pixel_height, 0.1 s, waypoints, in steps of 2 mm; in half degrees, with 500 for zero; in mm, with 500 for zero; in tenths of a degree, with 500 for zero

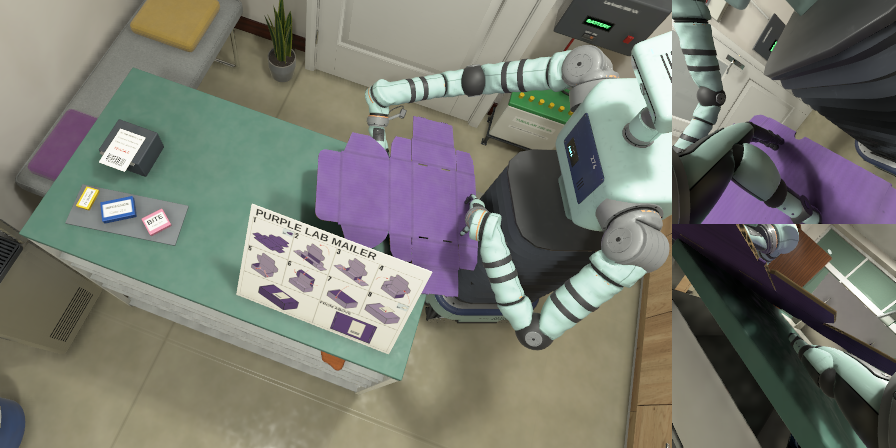R 219 1243 711, -2 94 -34, -6 -34 -94, 24, tips 47 87 62, 22 119 83, 3 129 86. L 472 1219 532, -12 99 7, -31 3 -95, 81, tips 13 11 103, 18 -88 105, 4 -90 105. Base. Camera 2101, 7 92 38, 100 -8 0

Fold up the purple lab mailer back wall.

R375163429500501500499t500500500i500501498m500500499 L466216443500498500500t499500500i500499500m499504501 B500500500
